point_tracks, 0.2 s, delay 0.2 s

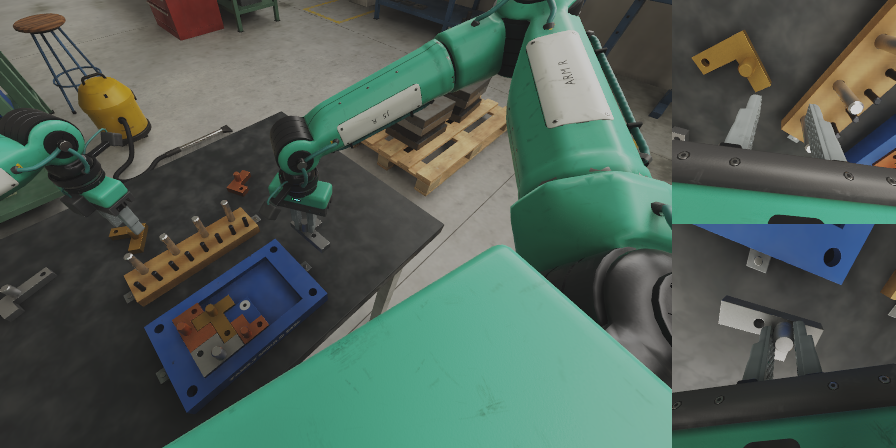R -67 1 619, -1 60 80, -96 -23 16, 19. L -431 -1 585, 0 61 79, 93 29 -22, 45. Base. Camera 571, 0 -61 -79
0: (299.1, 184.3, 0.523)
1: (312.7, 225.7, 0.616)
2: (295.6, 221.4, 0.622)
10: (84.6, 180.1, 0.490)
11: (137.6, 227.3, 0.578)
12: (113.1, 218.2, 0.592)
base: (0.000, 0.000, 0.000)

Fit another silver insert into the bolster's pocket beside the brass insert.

0: (266.8, 193.4, 0.483)
1: (280.5, 237.2, 0.574)
2: (274.7, 231.1, 0.583)
10: (82.8, 181.6, 0.532)
11: (133.1, 224.6, 0.621)
12: (109.5, 217.0, 0.634)
base: (0.000, 0.000, -0.001)
